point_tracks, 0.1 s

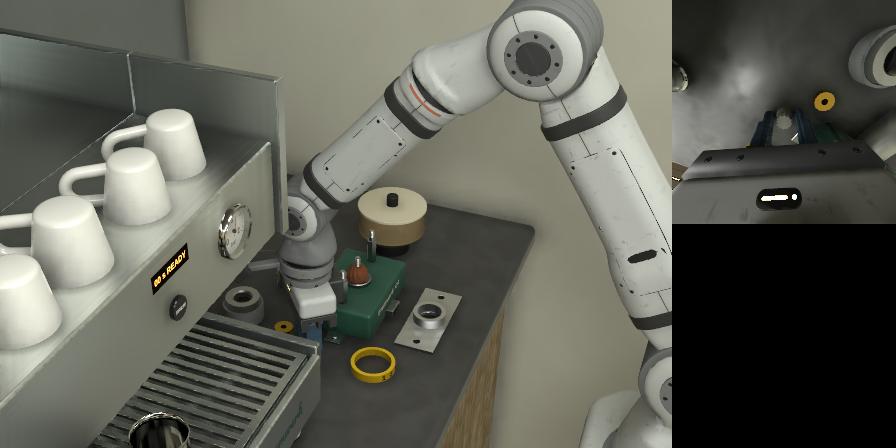R -36 166 1313, 1 84 54, -29 -52 80, 30. Base. Camera 864, 0 -84 -54
0: (305.7, 274.1, 1.248)
1: (313.0, 358.4, 1.293)
2: (303.0, 335.2, 1.333)
base: (0.000, 0.000, 0.000)

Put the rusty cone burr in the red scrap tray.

0: (308.9, 265.2, 1.242)
1: (311.5, 351.0, 1.285)
2: (303.0, 327.8, 1.326)
